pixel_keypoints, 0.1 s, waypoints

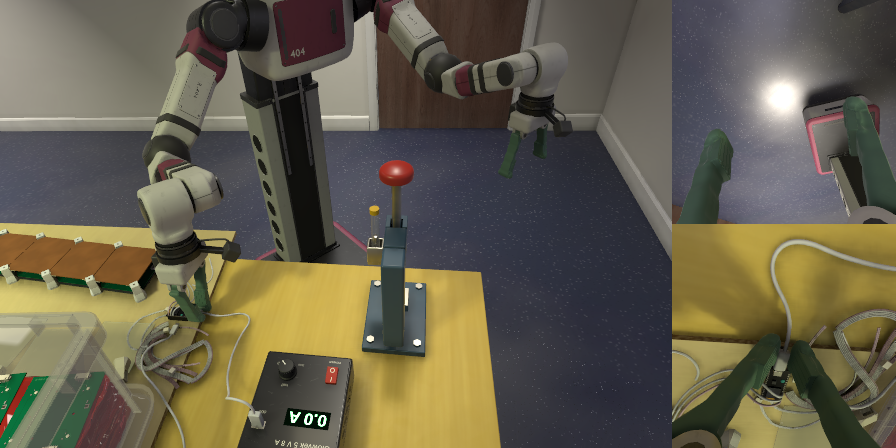R -239 148 786, 9 85 53, -21 53 -82, 10. L 400 -133 964, 9 77 63, -81 42 -41, 100. Camera 609, -9 -78 -63

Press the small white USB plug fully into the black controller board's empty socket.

R351547496373616506362642492 L695328500
